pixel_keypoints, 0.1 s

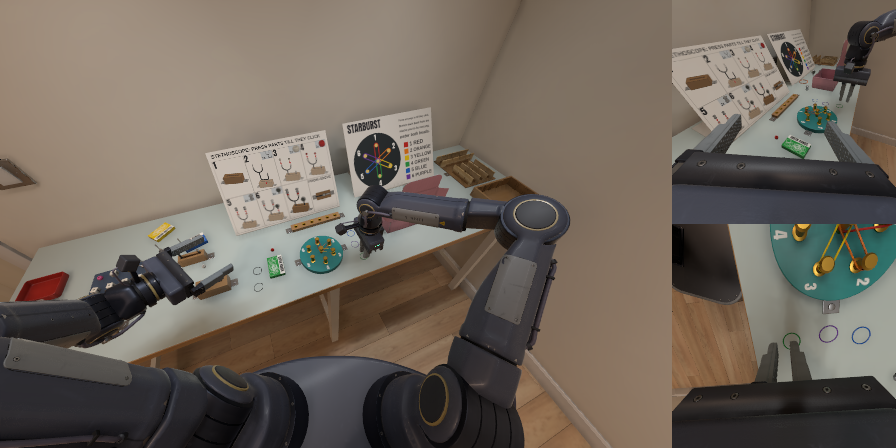R 95 91 753, 0 66 75, -37 -70 61, 15. L -302 75 560, 59 -42 69, 77 55 -32, 110. Base. Camera 673, 0 -66 -75

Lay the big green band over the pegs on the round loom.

R534506510531547508526535508 L322588500393568500361521500 B500500500
